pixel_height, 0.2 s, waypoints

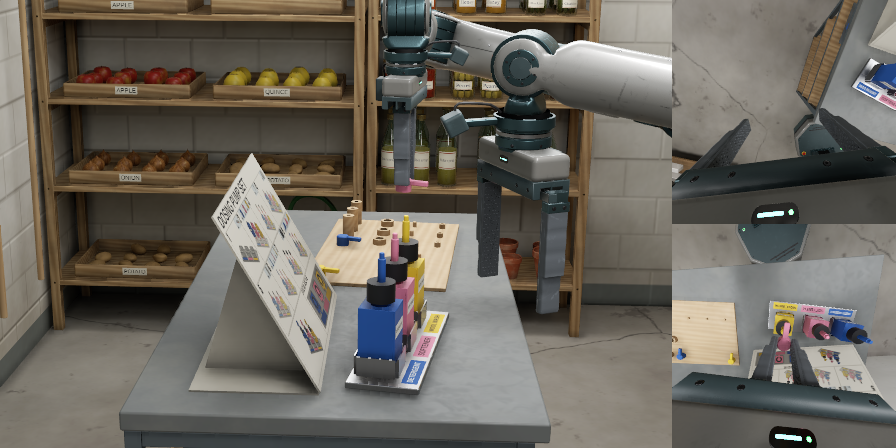R 112 416 1764, 1 100 1, -26 1 -96, 24. L 214 425 1250, 0 100 0, -36 0 93, 128. Base. Camera 679, 0 27 96, 100 0 0

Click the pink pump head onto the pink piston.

R398176276499497501476 L515283254500500500500 B500500500
